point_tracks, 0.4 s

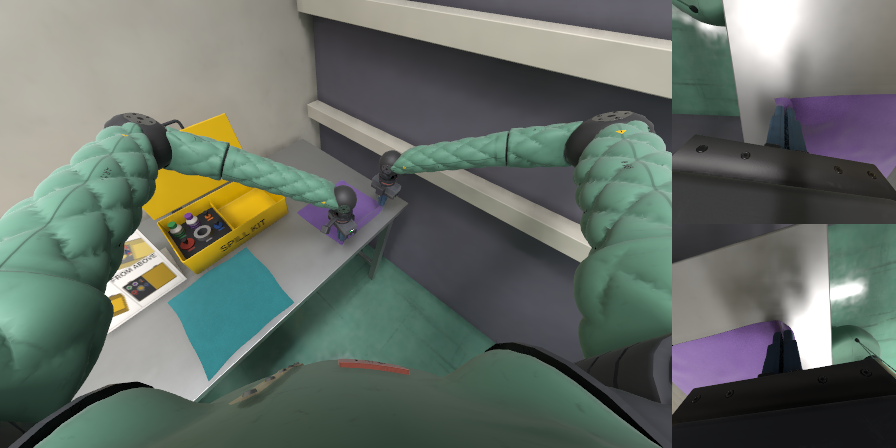R 199 -94 976, -1 61 79, 71 56 -43, 2. L 21 49 866, 0 61 80, -57 -65 50, 2. Base. Head -5 52. Camera 753, 0 -61 -79
0: (385.9, 180.6, 0.881)
1: (378.8, 200.2, 0.981)
2: (382.8, 202.8, 0.971)
10: (341.2, 216.2, 0.771)
11: (338.8, 233.8, 0.872)
12: (342.2, 237.7, 0.861)
base: (0.000, 0.000, 0.000)
head: (-0.090, 0.905)

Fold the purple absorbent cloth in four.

0: (385.9, 180.4, 0.881)
1: (376.1, 198.3, 0.987)
2: (385.6, 204.6, 0.965)
10: (341.2, 216.2, 0.771)
11: (336.6, 231.2, 0.880)
12: (344.5, 240.4, 0.854)
